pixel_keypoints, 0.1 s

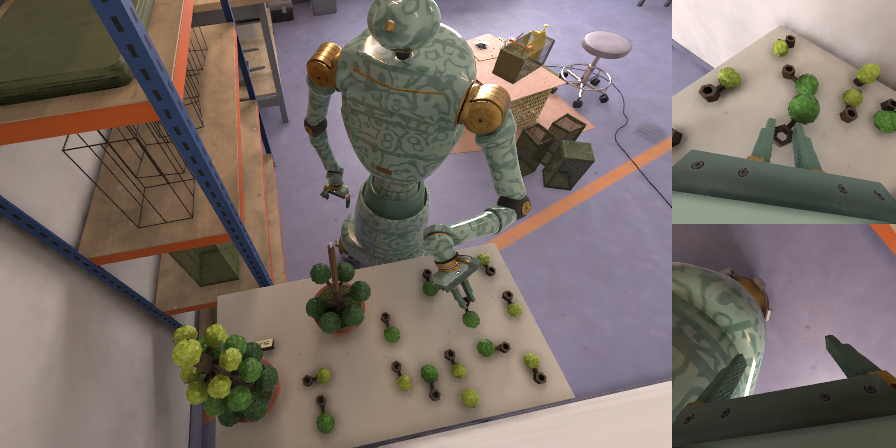R 8 -117 1731, 6 56 83, -87 -38 32, 110. L 379 223 980, 47 86 22, -81 51 -28, 24. Base. Camera 1715, -5 -55 -83

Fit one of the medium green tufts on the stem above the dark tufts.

R499442500 L619552452628614453639604449 B500500500
